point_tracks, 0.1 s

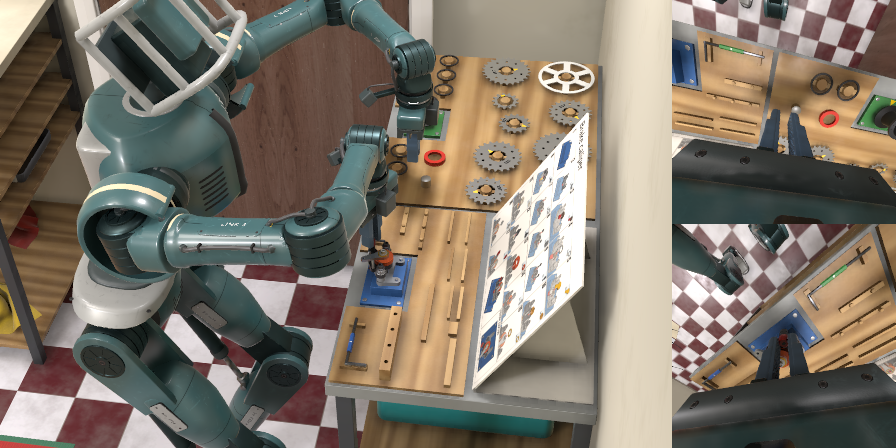R 63 23 1980, 6 74 67, 58 -57 58, 13. L 146 -135 2106, 4 74 67, 18 -67 72, 13. Base. Camera 1428, -5 -74 -67
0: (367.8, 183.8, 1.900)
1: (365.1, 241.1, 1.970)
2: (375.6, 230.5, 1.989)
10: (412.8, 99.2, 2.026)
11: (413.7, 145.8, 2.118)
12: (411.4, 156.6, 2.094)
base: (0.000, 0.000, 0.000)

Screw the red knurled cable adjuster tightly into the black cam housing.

0: (368.0, 183.5, 1.900)
1: (363.8, 238.2, 1.976)
2: (377.1, 233.1, 1.984)
10: (412.9, 99.1, 2.026)
11: (413.7, 145.8, 2.118)
12: (411.5, 156.6, 2.094)
